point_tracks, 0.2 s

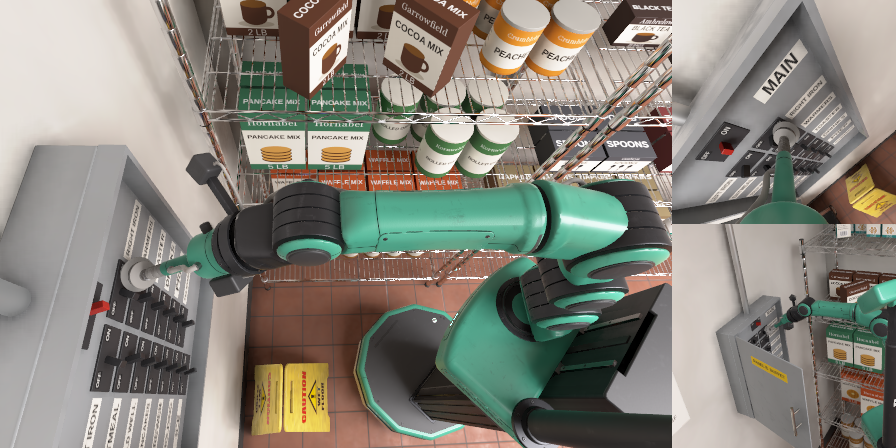R -258 70 485, -85 26 46, 34 -41 85, 40. Camera 1976, 6 -42 -90
0: (198.5, 257.1, 0.430)
1: (116.0, 290.0, 0.460)
2: (152.8, 265.4, 0.511)

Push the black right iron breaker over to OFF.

0: (205.1, 246.5, 0.455)
1: (126.6, 278.4, 0.485)
2: (160.7, 256.1, 0.536)
